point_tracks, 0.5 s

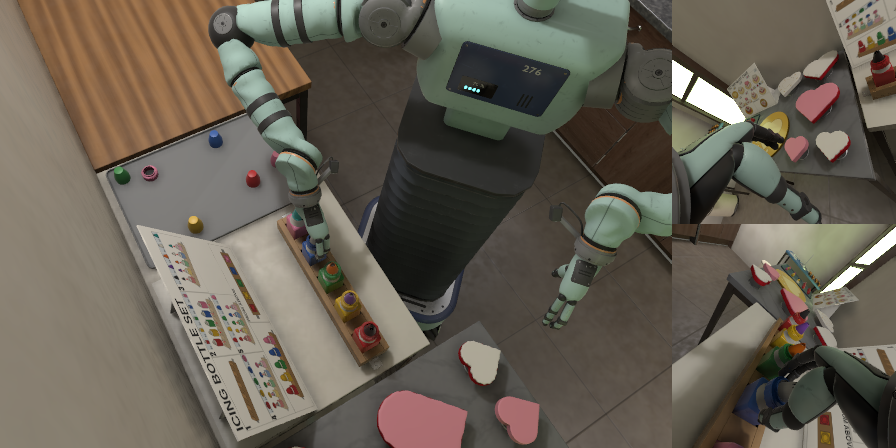R -41 34 1125, -8 43 90, 34 86 -38, 46, tips 13 10 105, 18 68 105, 3 69 105. L 400 136 958, -7 44 90, 31 -85 43, 81, tips 13 10 103, 18 -89 104, 3 -90 105. Base. Camera 1137, 7 -44 -90
0: (318.9, 214.4, 1.017)
1: (311.1, 225.7, 1.137)
2: (320.9, 252.2, 1.112)
3: (0.013, 0.010, 0.105)
4: (0.018, 0.068, 0.105)
5: (0.003, 0.069, 0.105)
10: (584.0, 273.8, 0.850)
11: (555.1, 272.2, 0.980)
12: (548.2, 321.8, 0.936)
13: (0.013, 0.010, 0.103)
14: (0.018, -0.089, 0.104)
15: (0.003, -0.090, 0.105)
base: (0.000, 0.000, 0.000)

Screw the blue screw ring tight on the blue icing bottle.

0: (315.6, 213.8, 1.014)
1: (299.1, 234.8, 1.124)
2: (328.3, 243.1, 1.120)
5: (0.003, 0.068, 0.105)
10: (583.7, 274.1, 0.850)
11: (554.9, 272.4, 0.980)
12: (548.0, 322.0, 0.936)
